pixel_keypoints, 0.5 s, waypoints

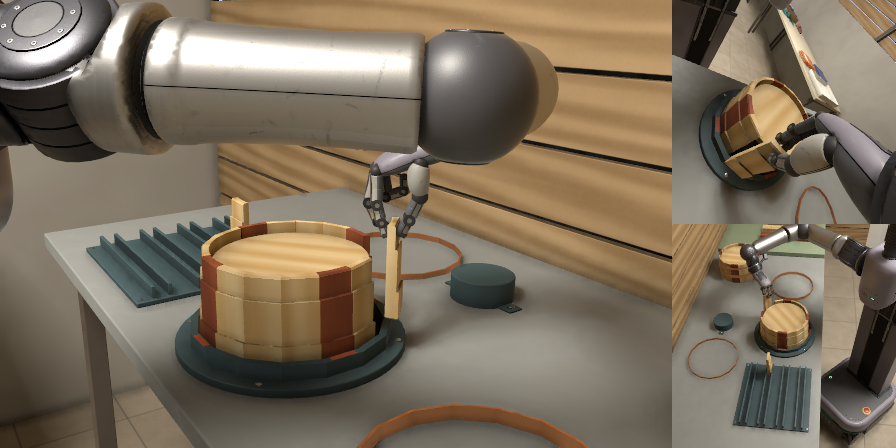R 66 3 792, -7 95 30, -97 -14 20, 4, tips 13 30 105, 21 47 106, 5 47 105, -8 36 47. Base. Camera 380, 0 -96 -29

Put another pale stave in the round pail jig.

R564362504563517505546514504t501512496i498494498m499494498r500499501 B500499500
